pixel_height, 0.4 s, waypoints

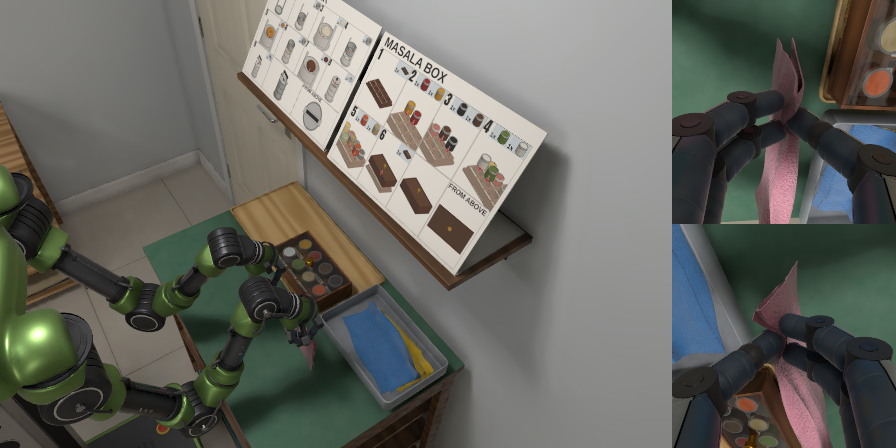R -78 1165 726, 11 99 6, -93 12 -35, 0, tips 0 -9 147, 12 5 147, -12 5 148. L -179 1165 887, 10 99 7, 82 -12 55, 0, tips 0 10 145, 12 -8 146, -12 -4 146. Base. Camera 1343, 0 72 69, 100 0 0

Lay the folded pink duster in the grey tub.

R305335178500500500500t500514494i500492497m500490496 L269283178500500500500t500492497i500506498m500507497 B500457500
